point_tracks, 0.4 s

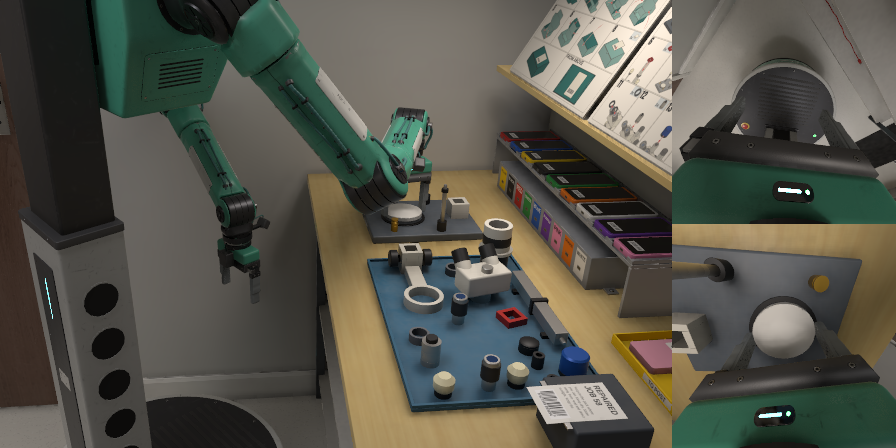R 162 -38 1598, -3 91 42, -94 12 -33, 88. L -234 157 1624, -2 90 43, 68 33 -66, 110. Base. Camera 1494, 2 -90 -43
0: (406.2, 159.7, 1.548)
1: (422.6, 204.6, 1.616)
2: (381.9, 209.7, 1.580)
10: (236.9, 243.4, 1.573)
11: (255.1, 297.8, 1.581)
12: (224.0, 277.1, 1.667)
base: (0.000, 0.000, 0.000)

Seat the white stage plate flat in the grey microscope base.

0: (406.0, 162.4, 1.554)
1: (420.6, 207.2, 1.621)
2: (383.7, 211.9, 1.588)
10: (236.8, 243.4, 1.572)
11: (255.1, 297.9, 1.581)
12: (224.0, 277.1, 1.667)
